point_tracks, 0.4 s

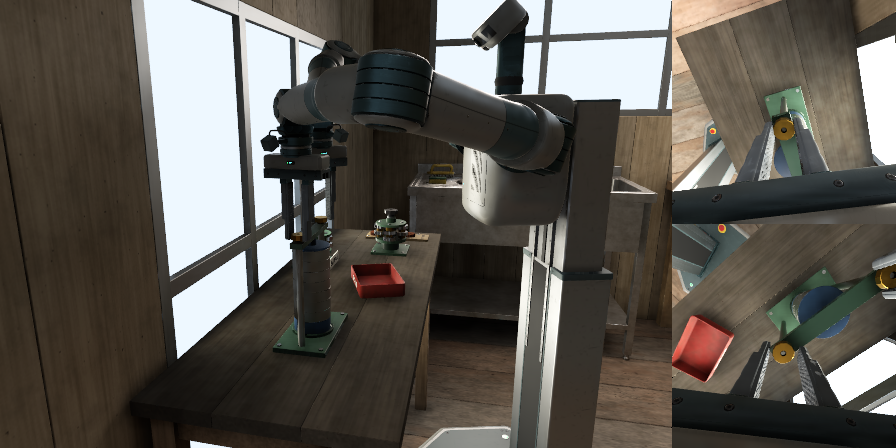R -38 -20 1197, 1 97 22, -87 12 -48, 41. L -79 21 1038, 1 97 23, -92 -8 38, 29. Base. Camera 1323, -1 -97 -23
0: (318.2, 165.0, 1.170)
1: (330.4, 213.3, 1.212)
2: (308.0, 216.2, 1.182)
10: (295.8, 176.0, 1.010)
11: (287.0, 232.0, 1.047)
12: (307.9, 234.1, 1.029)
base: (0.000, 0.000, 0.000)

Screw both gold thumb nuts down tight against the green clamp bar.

0: (318.3, 165.0, 1.169)
1: (321.1, 212.1, 1.226)
2: (318.0, 217.5, 1.167)
10: (295.7, 175.7, 1.009)
11: (284.5, 234.9, 1.020)
12: (310.2, 230.7, 1.052)
